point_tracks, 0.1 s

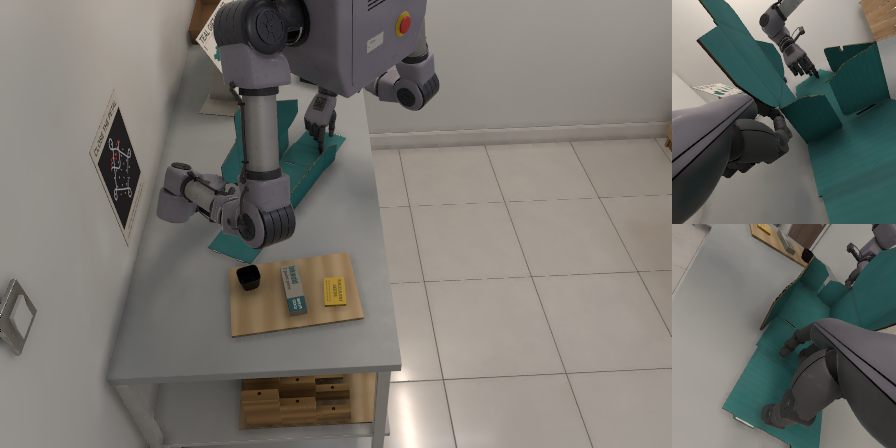R -33 -253 1760, 2 69 73, -44 66 -61, 45, tips 15 7 124, 25 91 125, 5 43 73, -11 40 64, -27 38 58. L -293 -56 1536, 15 39 91, -31 89 -33, 0, tips 32 -78 95, 26 -110 121, 5 -40 64, -11 -37 59, -27 -36 54. Base. Camera 1110, -2 -69 -72
0: (322.8, 106.3, 1.673)
1: (328.9, 133.4, 1.780)
2: (319.3, 145.5, 1.740)
3: (0.015, 0.007, 0.124)
4: (0.025, 0.091, 0.125)
5: (0.005, 0.043, 0.073)
6: (-0.011, 0.040, 0.064)
7: (-0.027, 0.038, 0.058)
10: (208.3, 181.0, 1.427)
11: (222.6, 205.0, 1.533)
12: (225.5, 198.3, 1.539)
13: (0.032, -0.078, 0.095)
14: (0.026, -0.110, 0.121)
15: (0.005, -0.040, 0.064)
16: (-0.011, -0.037, 0.059)
17: (-0.027, -0.036, 0.054)
base: (0.000, 0.000, 0.000)

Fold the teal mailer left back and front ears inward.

0: (323.3, 109.7, 1.679)
1: (329.5, 136.2, 1.786)
2: (319.7, 148.5, 1.747)
3: (0.015, 0.006, 0.125)
4: (0.024, 0.088, 0.125)
5: (0.005, 0.044, 0.072)
6: (-0.011, 0.040, 0.065)
7: (-0.027, 0.038, 0.057)
10: (193.6, 189.5, 1.408)
11: (209.1, 213.3, 1.513)
12: (212.0, 206.5, 1.520)
13: (0.033, -0.078, 0.095)
16: (-0.011, -0.038, 0.059)
17: (-0.026, -0.036, 0.055)
